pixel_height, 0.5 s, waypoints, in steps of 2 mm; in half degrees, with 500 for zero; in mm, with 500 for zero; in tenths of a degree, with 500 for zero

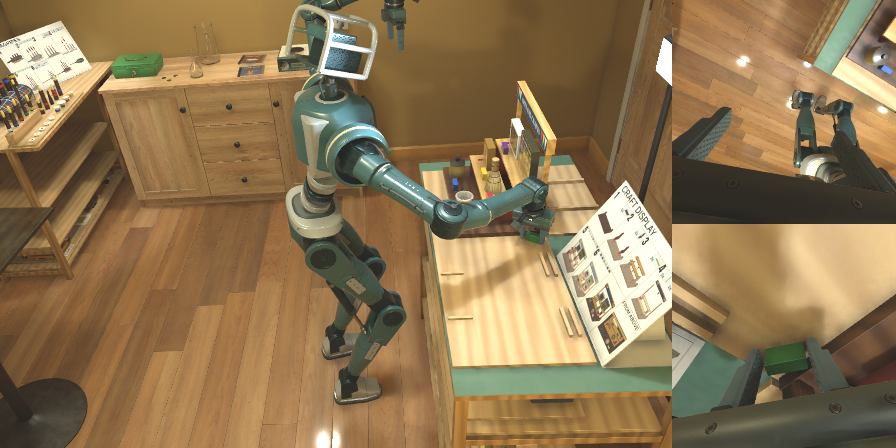R 505 1163 1433, 13 97 18, -82 0 58, 49. L 147 741 2058, 0 100 0, 21 0 -98, 110. Base. Camera 2014, -5 59 80, 100 9 0

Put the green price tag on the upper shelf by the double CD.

R532232435500495500487 L395040636 B500500500
